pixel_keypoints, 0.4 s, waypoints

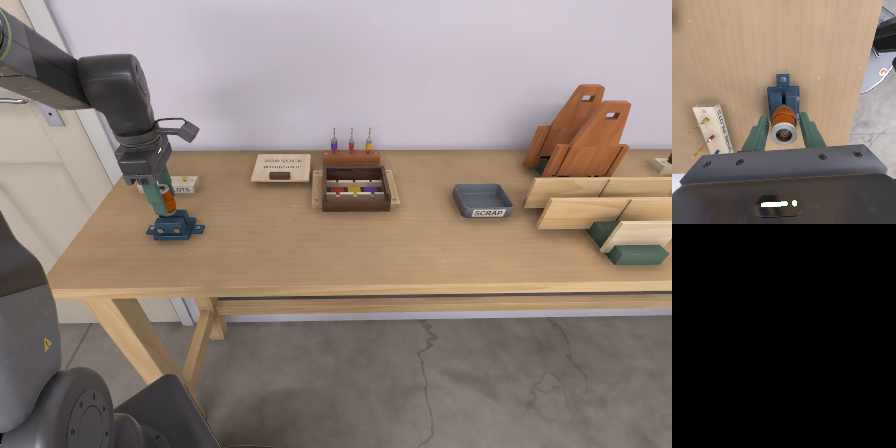R -332 -47 679, -1 75 66, 8 66 -74, 44. Base. Camera 1362, 1 -75 -67

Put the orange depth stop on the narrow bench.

R307379500333453489325473512 B500500500
